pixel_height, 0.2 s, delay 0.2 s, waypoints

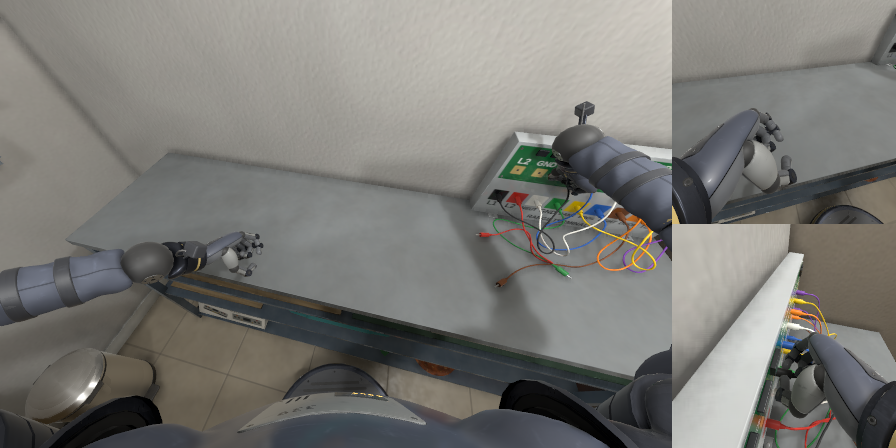R 629 421 487, 17 86 48, 94 0 -34, 2, tips 15 35 106, 19 57 109, 7 45 63, -11 43 55, -23 42 51. L -194 507 281, 57 82 -8, -14 0 -99, 13, tips 17 -27 107, 17 -67 107, 7 -44 74, -10 -40 66, -22 -39 60. Base. Head -2 52. Camera 597, 0 78 62, 100 0 0

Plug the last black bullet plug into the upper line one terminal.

R559178177500499500498t505521486i505479485m500500500r500500500l500500500 L259260090500500500501t500500501i501500500m500500500r500500500l500500499 B500500500
